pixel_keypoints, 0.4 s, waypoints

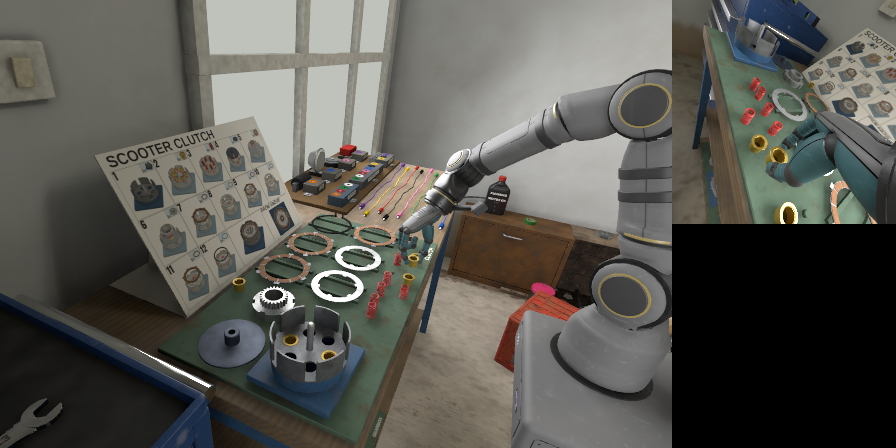R 162 74 784, -3 96 29, -97 4 -25, 7, tips 13 25 104, 13 52 105, 5 37 58. Base. Camera 1279, 7 -89 -45

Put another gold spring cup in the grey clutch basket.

R563465380563557385554558386t501509497i501490497m500500497 B500500500
